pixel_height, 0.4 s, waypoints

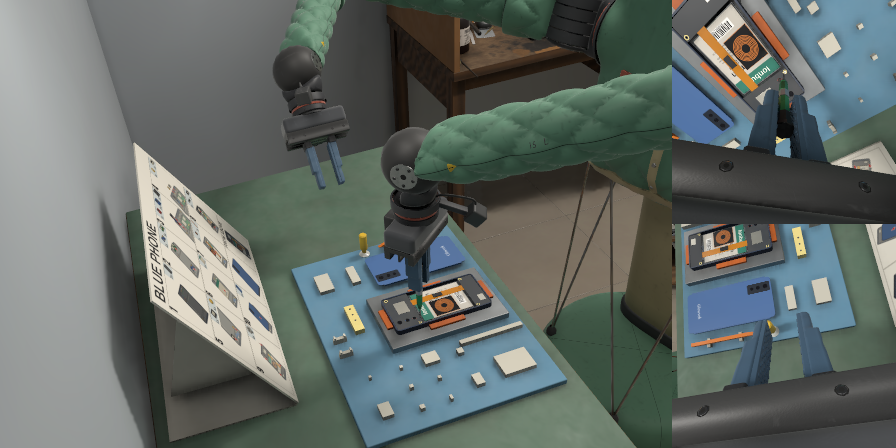R -78 670 1031, 22 71 -67, -95 0 -31, 24. L 53 706 795, 0 100 0, -53 0 -85, 12. Camera 829, -6 60 80, 99 10 0

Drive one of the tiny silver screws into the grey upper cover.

R329179158501500500500 L418278123500495500488
